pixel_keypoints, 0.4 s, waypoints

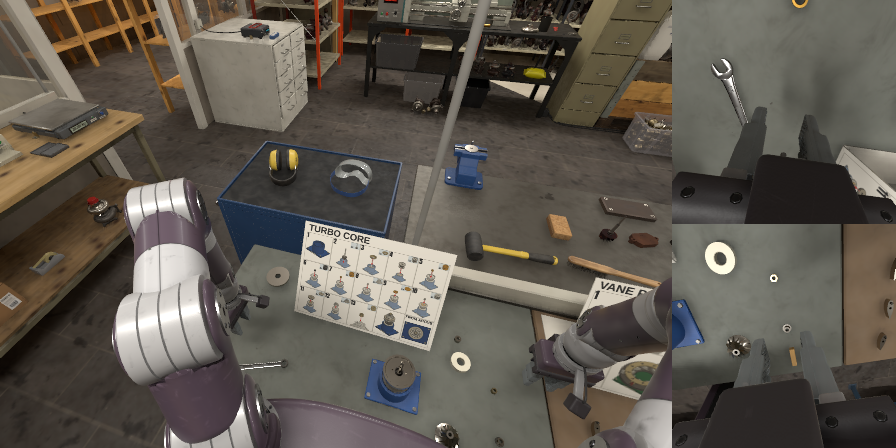R 417 320 623, 1 69 72, 96 19 -19, 32. L -257 267 818, 1 69 72, 30 -69 66, 34. Base. Camera 1764, 0 -70 -72

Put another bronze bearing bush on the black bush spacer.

R733698500 L361611574380631565368656568 B500500500
